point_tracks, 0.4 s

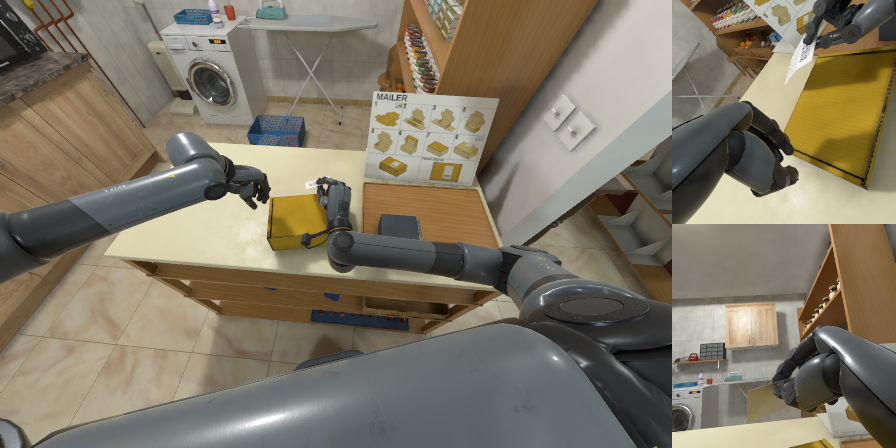R -43 -110 635, -48 -48 74, 43 -86 -27, 0, tips 16 43 122, 24 52 124, 6 45 63, -14 42 56. L -221 -64 635, -6 65 76, -50 64 -59, 14, tips 17 -31 124, 25 -62 125, 6 -62 125, -14 -62 121. Base. Head -12 55. Camera 1478, 0 -57 -82
0: (340.9, 201.5, 0.547)
1: (318.5, 187.5, 0.638)
2: (321.4, 181.1, 0.633)
3: (0.016, 0.043, 0.122)
4: (0.024, 0.052, 0.124)
5: (0.006, 0.045, 0.063)
6: (-0.014, 0.042, 0.056)
10: (246.8, 164.6, 0.544)
11: (252.6, 204.0, 0.625)
12: (261.1, 197.0, 0.645)
13: (0.017, -0.031, 0.124)
14: (0.025, -0.062, 0.125)
15: (0.006, -0.062, 0.125)
16: (-0.014, -0.062, 0.121)
base: (0.000, 0.000, 0.000)
head: (-0.209, 0.959)

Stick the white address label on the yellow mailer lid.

0: (322.7, 210.5, 0.548)
1: (306.8, 193.5, 0.642)
2: (309.9, 187.4, 0.636)
3: (0.020, 0.055, 0.118)
4: (0.023, 0.040, 0.118)
6: (-0.013, 0.042, 0.057)
10: (246.8, 164.6, 0.544)
11: (252.6, 204.1, 0.625)
12: (261.1, 197.0, 0.645)
14: (0.025, -0.063, 0.125)
15: (0.006, -0.063, 0.125)
head: (-0.212, 0.957)
